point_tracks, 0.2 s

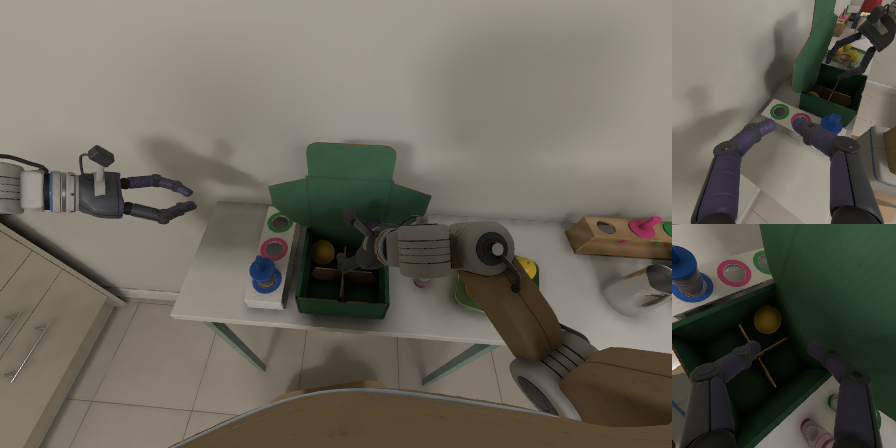R 35 41 609, -35 3 94, 63 -74 25, 55, tips 0 -36 146, 0 36 147. L -276 -46 538, 74 0 67, 46 72 -51, 18, tips 0 18 146, 0 -17 147. Base. Head -8 54. Camera 1516, 0 -59 -81
0: (380.3, 245.3, 0.497)
1: (340.6, 256.6, 0.600)
2: (362.9, 229.4, 0.619)
3: (0.000, -0.036, 0.146)
4: (0.000, 0.036, 0.147)
10: (100.4, 193.3, 0.457)
11: (186.3, 204.9, 0.528)
12: (182.1, 190.8, 0.548)
13: (0.000, 0.018, 0.146)
14: (0.000, -0.017, 0.147)
base: (0.000, 0.000, 0.000)
head: (-0.137, 0.942)

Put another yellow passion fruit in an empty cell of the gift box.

0: (410.9, 250.4, 0.493)
1: (365.7, 264.1, 0.594)
2: (382.1, 232.2, 0.613)
10: (99.6, 193.5, 0.457)
11: (185.6, 205.2, 0.528)
12: (181.4, 190.9, 0.548)
14: (0.000, -0.018, 0.147)
